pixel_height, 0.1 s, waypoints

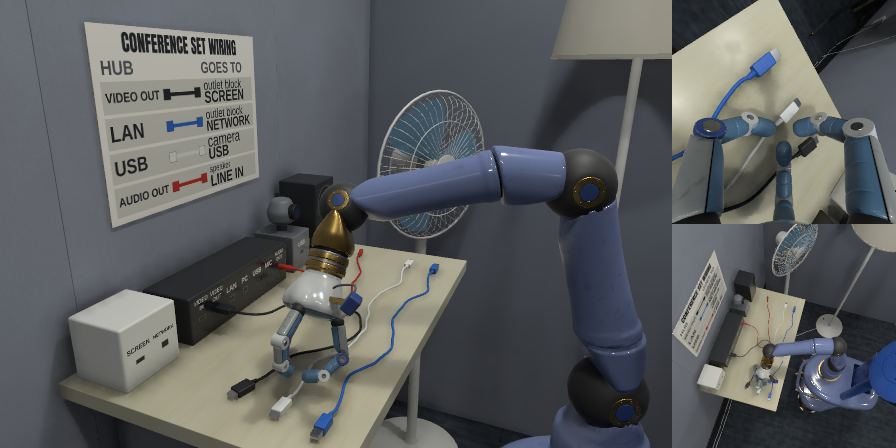R -60 408 606, -28 83 -47, -96 -28 9, 22, tips 0 -19 132, 17 10 133, -17 10 133. Base. Camera 441, 0 30 96, 100 0 0

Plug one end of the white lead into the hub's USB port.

R286394013500513501499t500500500i500500500m501500500 B500500500
